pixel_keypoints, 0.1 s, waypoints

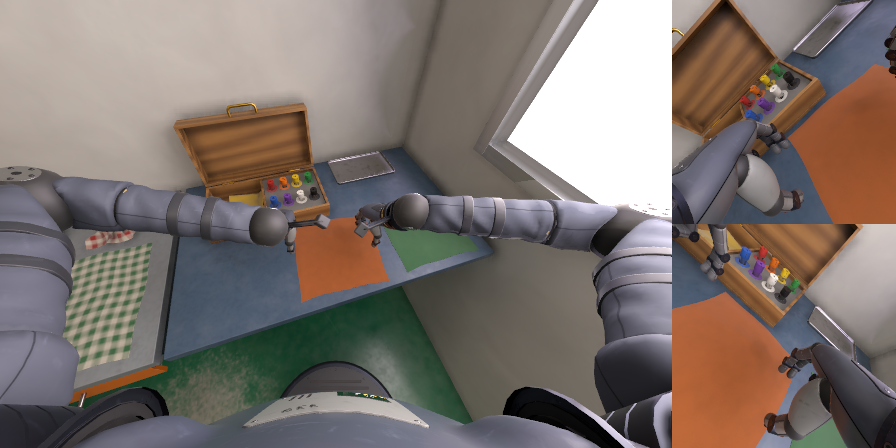R 93 28 653, 0 62 78, -41 -71 57, 58, tips 15 10 124, 24 83 126, 6 83 125, -10 40 66, -21 39 59. L -125 42 627, 0 62 79, 15 78 -61, 57, tips 15 -11 124, 24 -83 125, 6 -83 125, -10 -40 66, -21 -39 59. Base. Head 0 52. Camera 593, 0 -62 -78

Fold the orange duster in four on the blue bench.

R538477531538532528526503526t500500500i500500500m500500500r500501500l501500500 L456495516463554508462517516t500500500i500500500m500500500r500500500l500500500 B500500500 E498499
